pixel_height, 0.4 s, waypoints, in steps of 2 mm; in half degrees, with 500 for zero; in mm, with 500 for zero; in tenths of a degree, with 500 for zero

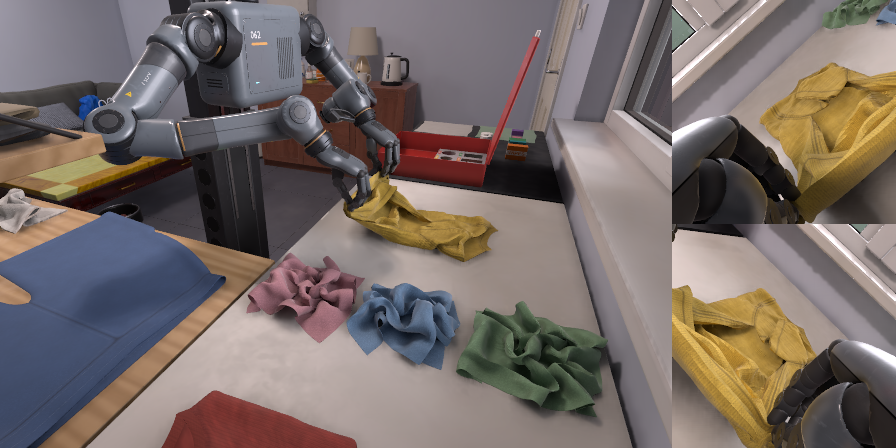R 32 344 761, 4 100 0, 98 -4 -18, 0, tips 16 46 120, 24 56 124, 6 57 123, -13 54 121. L 125 343 960, 5 100 -6, -81 8 58, 0, tips 16 -44 122, 24 -56 125, 6 -56 124, -13 -50 121. Base. Camera 1199, 0 47 88, 100 0 0

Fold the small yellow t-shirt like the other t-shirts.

R336210411500499499500t506525485i499483492m500491496r500500500 L368179411500500500500t506470483i498521490m500511495r500499500 B500500500
